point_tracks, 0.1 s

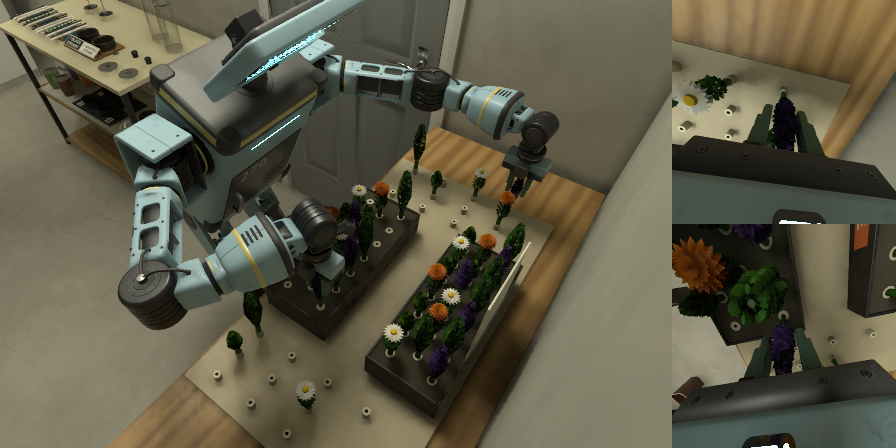R -39 135 1002, 0 66 75, 80 45 -40, 32. L 510 -98 1279, 1 66 75, 79 45 -41, 32. Base. Camera 1014, -1 -67 -75
0: (315.4, 250.8, 0.912)
1: (308.2, 278.1, 1.013)
2: (326.6, 290.1, 0.992)
10: (528.3, 155.6, 1.188)
11: (524.1, 192.2, 1.268)
12: (506.4, 184.5, 1.289)
base: (0.000, 0.000, 0.000)

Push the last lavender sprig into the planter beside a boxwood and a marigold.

0: (315.6, 254.4, 0.921)
1: (308.9, 281.5, 1.021)
2: (326.3, 292.8, 1.001)
10: (531.2, 149.2, 1.172)
11: (526.4, 186.5, 1.252)
12: (509.3, 179.1, 1.272)
